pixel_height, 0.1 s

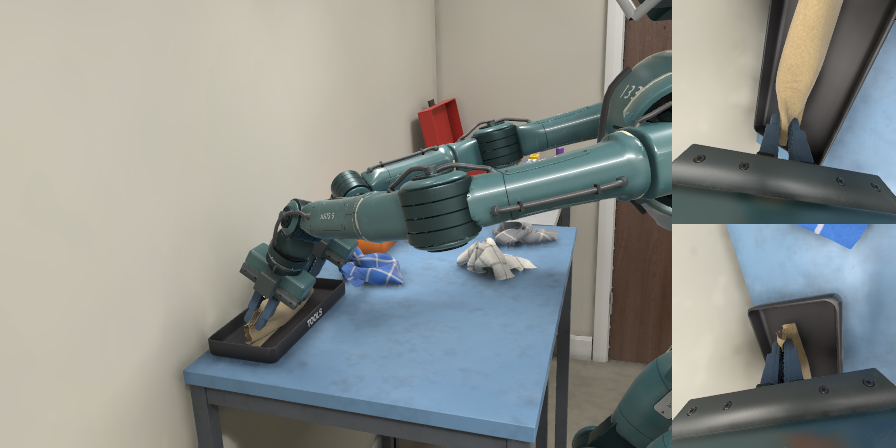R -90 450 1191, -48 86 20, 79 52 -33, 4. L -167 446 1005, -48 85 21, 78 52 -34, 12. Base. Camera 499, -2 28 96, 100 7 0

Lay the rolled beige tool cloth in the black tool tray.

R311281042498500495496 L262322045498500494495 B500500500
